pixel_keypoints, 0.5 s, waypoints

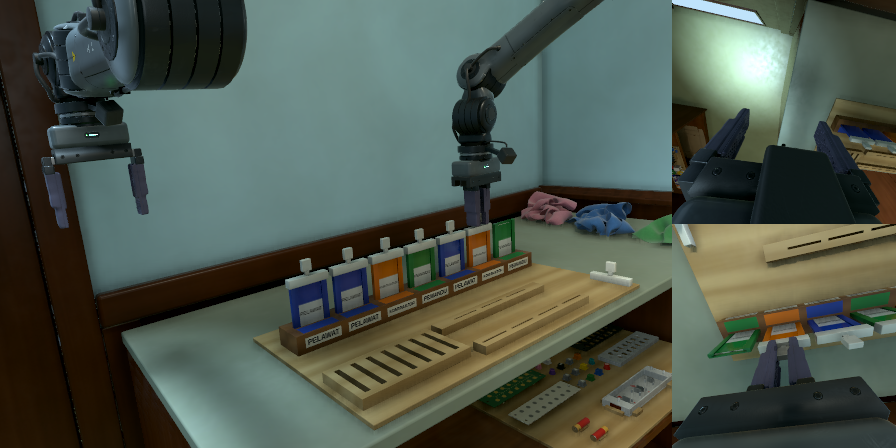R 292 -10 994, 9 98 20, -82 19 -54, 16. L -331 -17 688, 9 98 20, 82 -19 54, 94. Base. Camera 349, -9 -98 -20

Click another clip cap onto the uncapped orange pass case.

R638397498643484494637485502 L252353499 B500500500
